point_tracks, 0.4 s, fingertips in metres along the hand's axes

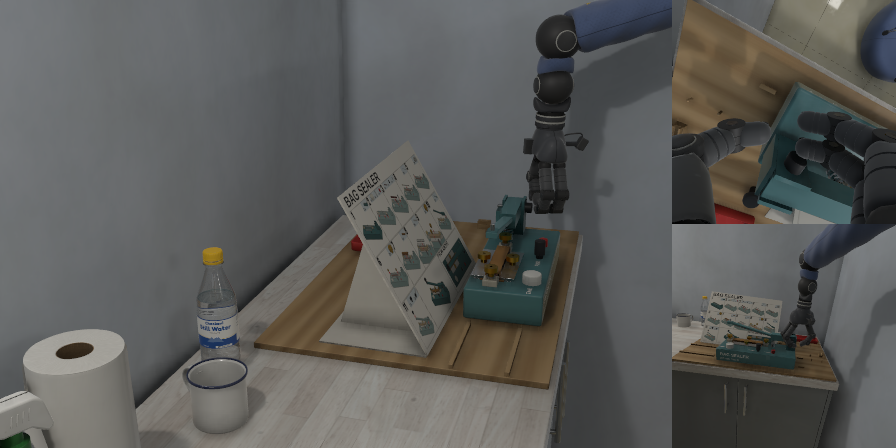R 438 -32 1742, -1 94 33, 7 33 -94, 25, tips 0 -24 159, 15 22 160, -15 23 160. Base. Camera 657, -3 -95 -32
0: (546.0, 153.1, 1.702)
1: (537.6, 204.8, 1.763)
2: (544.2, 211.3, 1.721)
3 thumb: (0.000, -0.024, 0.159)
4 index: (0.015, 0.022, 0.160)
5 middle: (-0.015, 0.023, 0.160)
base: (0.000, 0.000, 0.000)

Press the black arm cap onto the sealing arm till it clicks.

0: (540.7, 133.4, 1.692)
1: (530.4, 184.9, 1.761)
2: (541.3, 193.5, 1.701)
3 thumb: (0.000, -0.034, 0.159)
4 index: (0.015, 0.033, 0.160)
5 middle: (-0.015, 0.033, 0.160)
